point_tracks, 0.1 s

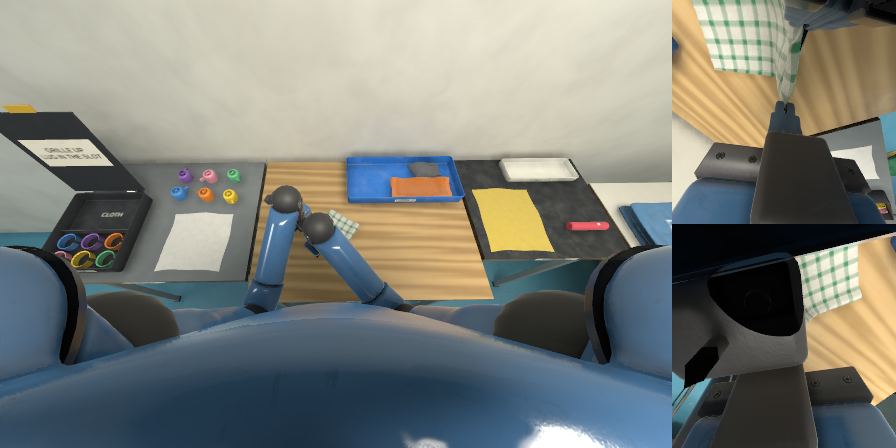R -43 75 754, 0 29 96, 66 -72 22, 3. L -125 10 784, 0 32 95, -66 71 -24, 2. Base. Head 0 63. Camera 1627, 0 -45 -89
0: (320.0, 236.8, 0.639)
1: (319.9, 247.7, 0.751)
2: (324.4, 242.7, 0.756)
10: (293.2, 213.6, 0.671)
11: (297.1, 228.3, 0.782)
12: (301.6, 223.7, 0.787)
base: (0.000, 0.000, 0.000)
head: (-0.001, 1.099)

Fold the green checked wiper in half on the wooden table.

0: (319.9, 236.9, 0.639)
1: (320.1, 247.5, 0.752)
2: (324.2, 243.0, 0.756)
10: (293.1, 213.6, 0.671)
11: (297.3, 228.1, 0.782)
12: (301.3, 224.0, 0.787)
base: (0.004, -0.002, 0.000)
head: (-0.004, 1.097)
